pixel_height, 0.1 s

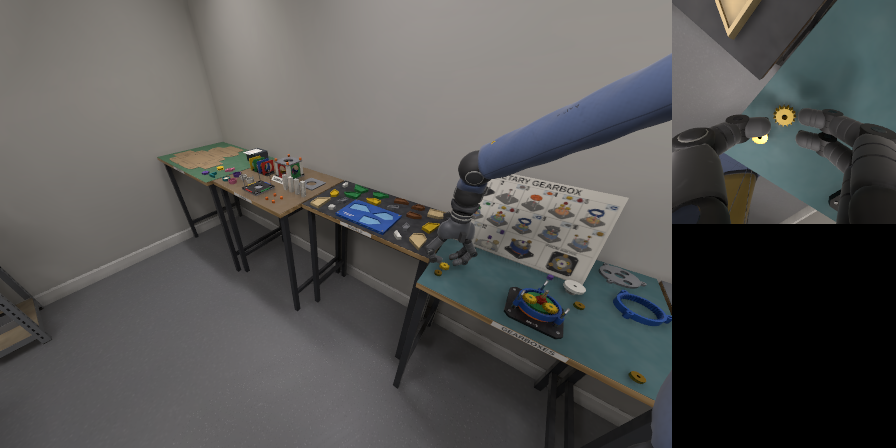R 385 584 626, 0 100 -1, 100 0 0, 30, tips 0 -27 159, 15 25 160, -15 26 160. Base. Camera 614, 0 56 83, 100 0 0

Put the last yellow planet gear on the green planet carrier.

R445261029501499500501t500499500i500501500m500500500 B500500500
